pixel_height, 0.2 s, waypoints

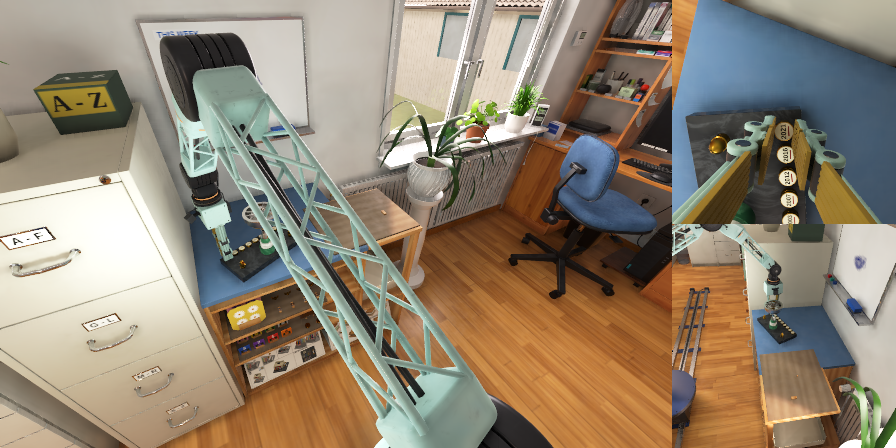R -421 752 788, 0 100 0, -62 0 79, 22. Base. Camera 817, 0 62 79, 100 0 0

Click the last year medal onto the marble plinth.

R225252061500499500490
